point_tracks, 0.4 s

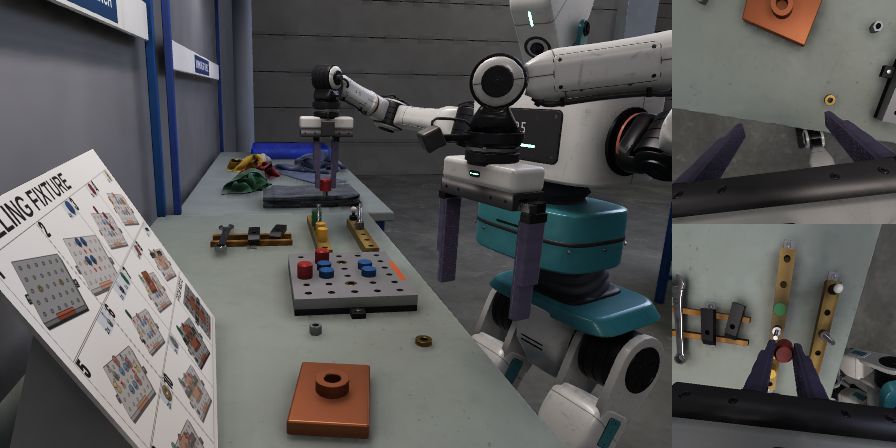R -27 -104 1323, -2 97 25, 99 -1 13, 28. L 186 84 672, -1 97 25, -43 -23 87, 128. Base. Camera 372, 2 -97 -25
0: (325.1, 134.5, 1.293)
1: (315.0, 182.2, 1.320)
2: (333.8, 182.1, 1.326)
10: (487.1, 197.0, 0.643)
11: (443.8, 270.6, 0.737)
12: (521.7, 309.6, 0.607)
base: (0.000, 0.000, 0.000)

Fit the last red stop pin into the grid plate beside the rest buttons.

0: (338.1, 143.2, 1.189)
1: (333.1, 194.9, 1.217)
2: (341.5, 194.8, 1.220)
10: (487.1, 196.9, 0.642)
11: (443.7, 270.5, 0.736)
12: (521.7, 309.6, 0.607)
